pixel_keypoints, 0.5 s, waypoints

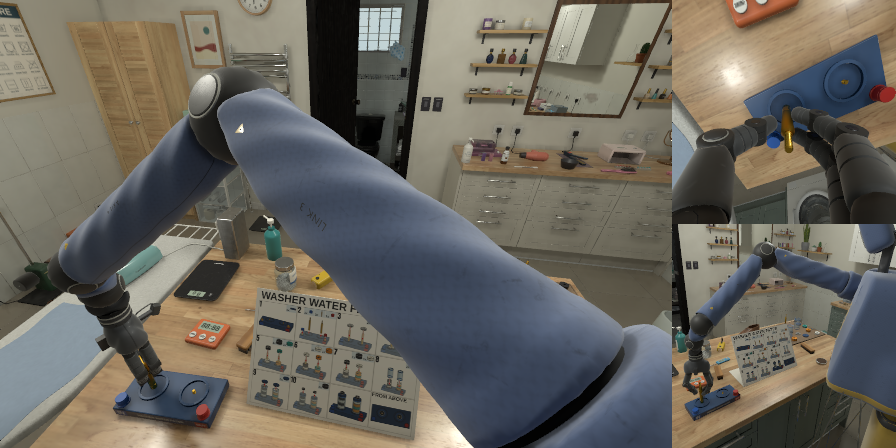R -478 357 758, 0 86 51, 79 31 -52, 17, tips 0 -20 177, 15 19 178, -15 19 178. Base. Camera 802, 0 -86 -51

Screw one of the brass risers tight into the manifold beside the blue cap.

R290667496300716480313713512t500500500i500500500m500500500 B500500500
